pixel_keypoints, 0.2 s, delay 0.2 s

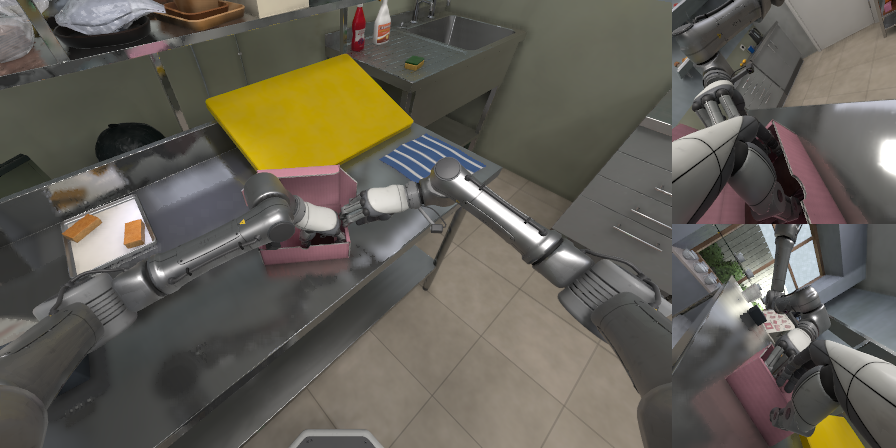R 45 -7 750, -58 34 74, -81 -9 -59, 30, tips 15 28 134, 26 74 136, 7 73 136, -10 44 71. L -32 49 757, -2 48 88, -99 8 -7, 39, tips 12 -11 134, 16 -87 135, 7 -47 74, -11 -44 66. Base. Head 0 49. Camera 1479, 0 -66 -75

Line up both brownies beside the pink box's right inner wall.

R549469504523497501510495508t500500500i500497499m500500500r500500500 L486491500474528499500523500t500501500i500498500m500500500r500500500 B500500500 E501500
